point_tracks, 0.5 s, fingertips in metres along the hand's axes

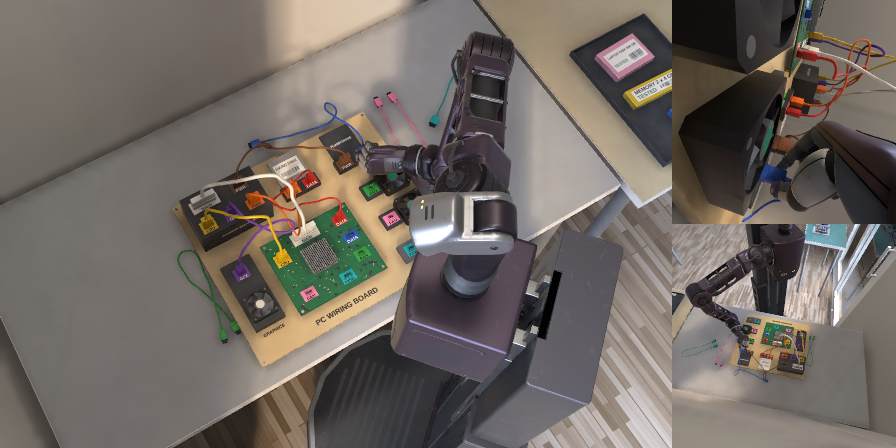R 60 -157 1750, -48 -49 72, -87 39 -31, 2, tips 9 29 103, 13 51 105, 6 37 53, -8 36 47, -18 35 43. Base. Camera 1583, 3 -40 -92
0: (393.2, 174.6, 1.663)
1: (367.6, 147.2, 1.753)
2: (358.5, 151.0, 1.746)
3 thumb: (0.009, 0.029, 0.103)
4 index: (0.013, 0.051, 0.105)
5 middle: (0.006, 0.037, 0.053)
6 ring: (-0.008, 0.036, 0.047)
7 little: (-0.018, 0.035, 0.043)
base: (0.000, 0.000, 0.000)

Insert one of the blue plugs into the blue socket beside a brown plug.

0: (393.5, 174.3, 1.658)
1: (367.3, 147.3, 1.749)
2: (359.2, 150.7, 1.743)
3 thumb: (0.012, 0.032, 0.103)
4 index: (0.013, 0.049, 0.104)
5 middle: (0.005, 0.037, 0.053)
6 ring: (-0.009, 0.036, 0.046)
